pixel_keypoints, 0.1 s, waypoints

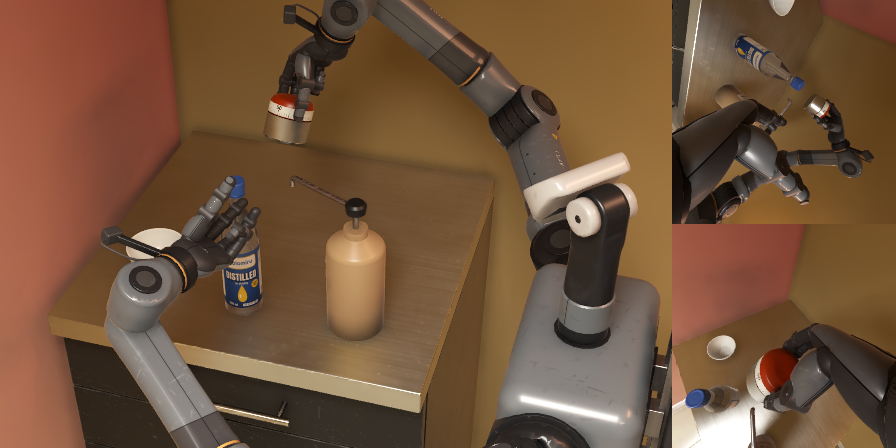R -69 -191 1821, -25 94 24, -27 -30 91, 64, tips 18 6 124, 27 87 125, 6 85 124, -14 43 56. L -141 -36 1592, 60 -79 17, -14 -31 -94, 96, tips 17 12 122, 29 -101 125, 6 -106 125, -13 -40 67. Camera 1244, -1 -81 -59

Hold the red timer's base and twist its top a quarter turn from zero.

R457265536458376555447352543t502539493i499481499m500481496r500499501 L350559500392440500410480500t500499501i500496498m500500500r500500499
